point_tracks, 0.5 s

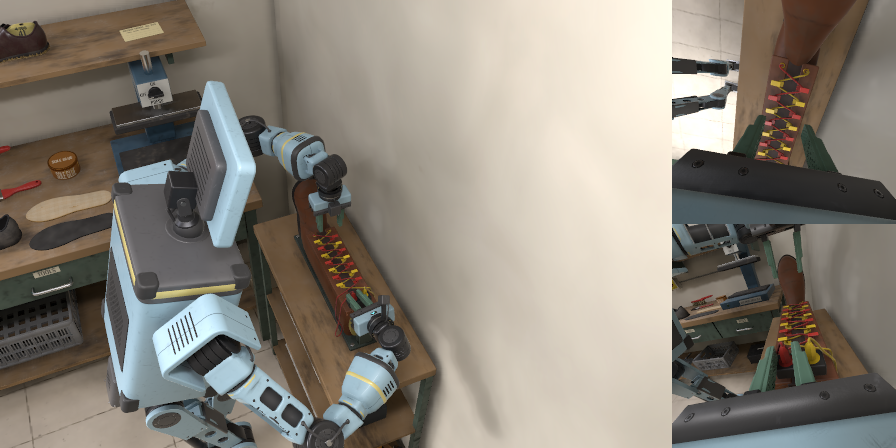R 52 201 1789, -46 -49 74, 88 -34 33, 21. L -18 1 1875, -1 69 72, 92 -27 27, 50. Base. Camera 1617, 0 -69 -73
0: (376.0, 321.6, 1.700)
1: (347.4, 298.5, 1.782)
2: (360.2, 292.9, 1.796)
10: (328.9, 193.4, 1.788)
11: (340.0, 220.0, 1.884)
12: (317.6, 226.5, 1.865)
base: (0.000, 0.000, 0.000)

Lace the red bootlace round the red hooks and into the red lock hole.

0: (385.2, 328.4, 1.652)
1: (348.9, 307.1, 1.727)
2: (374.9, 295.7, 1.754)
10: (324.2, 187.8, 1.765)
11: (345.3, 212.3, 1.869)
12: (303.2, 224.5, 1.834)
